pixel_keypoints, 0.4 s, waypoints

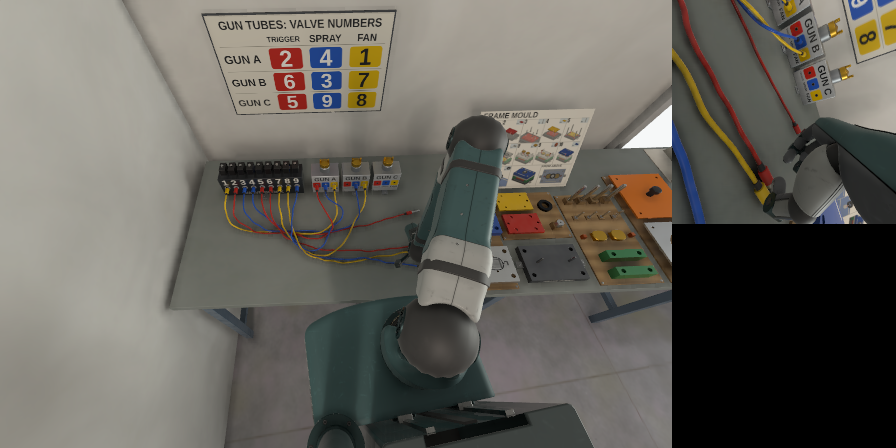R 292 65 1037, 42 39 82, -19 -84 50, 12, tips 17 27 106, 17 66 108, 6 43 74. Base. Head -10 59. Camera 948, 0 -51 -86

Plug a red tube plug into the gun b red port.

R571506522579532517575517522t500500500i500500500m500500500 B500500500
